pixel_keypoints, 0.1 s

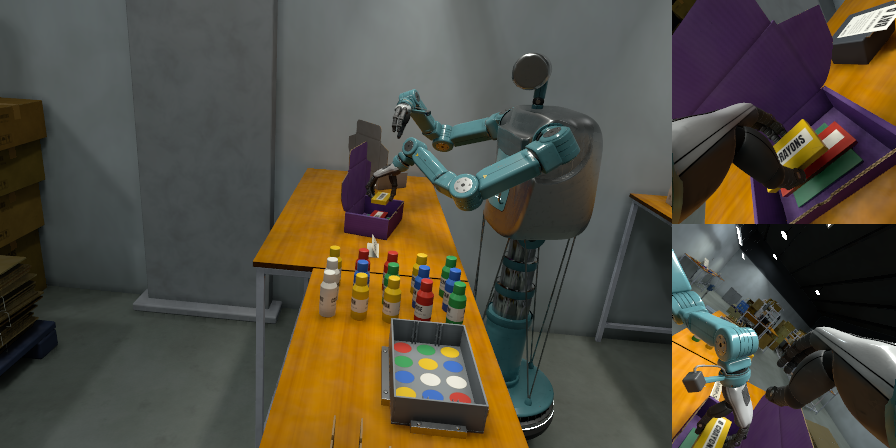R 230 -340 1863, -26 94 -23, -26 -29 -92, 34, tips 15 22 124, 21 71 125, 4 71 125. L 172 -102 1882, -6 94 34, 94 17 -30, 52, tips 15 -13 124, 21 -80 125, 4 -80 125. Base. Camera 658, 6 -94 -34

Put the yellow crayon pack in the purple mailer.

R568319500562365497560357503t500500500i500500500m500500500 L548412500552460501538456499t501490499i500507499m500504499 B500500500
